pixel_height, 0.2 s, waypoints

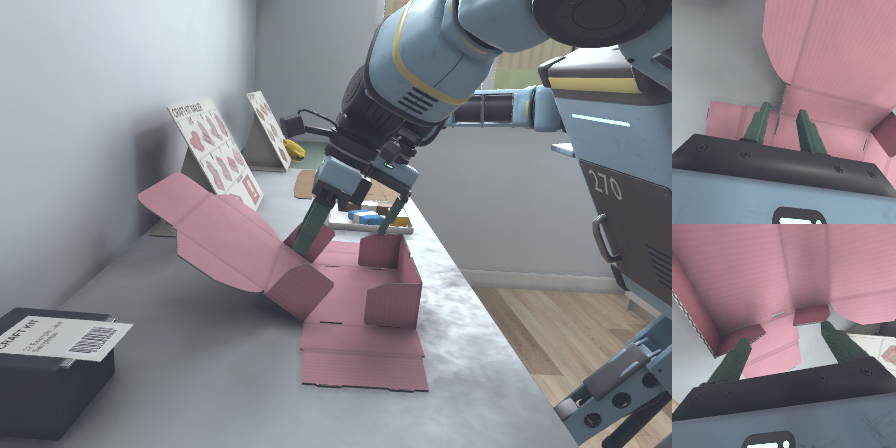R 54 237 928, -43 90 0, -90 -43 -1, 97. L -30 216 689, -40 92 0, 0 0 100, 37. Base. Camera 343, 2 27 96, 100 -6 0

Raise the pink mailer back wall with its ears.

R357217100500500500501 L300238128501500502500 B500500500
